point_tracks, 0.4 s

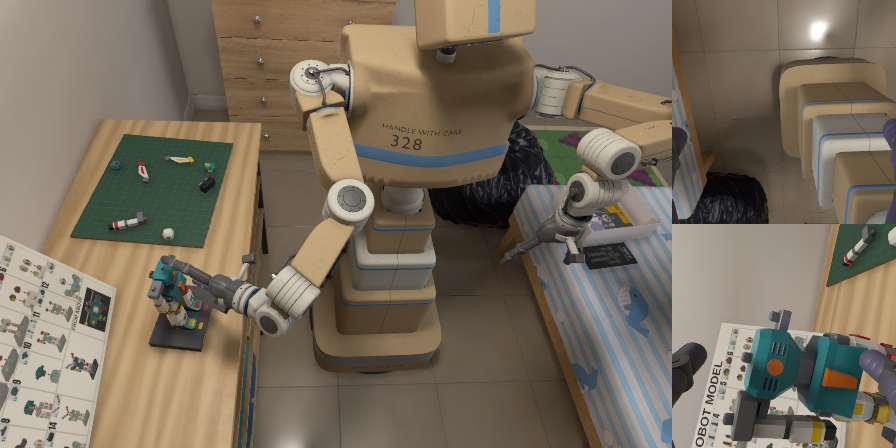R -314 100 899, -88 -29 37, 21 45 87, 103, tips 0 -60 146, 0 59 147. L 451 82 973, -7 61 79, -100 1 -9, 126, tips 0 75 146, 0 -74 147. Base. Camera 1784, 7 -61 -79
0: (229.2, 291.4, 0.855)
1: (167.0, 259.9, 0.846)
2: (197.6, 281.2, 0.952)
3: (0.000, -0.060, 0.146)
4: (0.000, 0.059, 0.147)
10: (562.0, 227.3, 0.878)
11: (504.9, 260.0, 0.966)
12: (567.1, 258.9, 0.980)
13: (0.000, 0.075, 0.146)
14: (0.000, -0.074, 0.147)
base: (0.000, 0.000, 0.000)

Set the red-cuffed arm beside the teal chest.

0: (203.1, 265.0, 0.862)
1: (144.7, 240.2, 0.882)
2: (194.5, 247.5, 0.982)
4: (0.000, 0.060, 0.147)
10: (562.0, 227.3, 0.878)
11: (505.0, 260.0, 0.966)
12: (567.2, 258.9, 0.979)
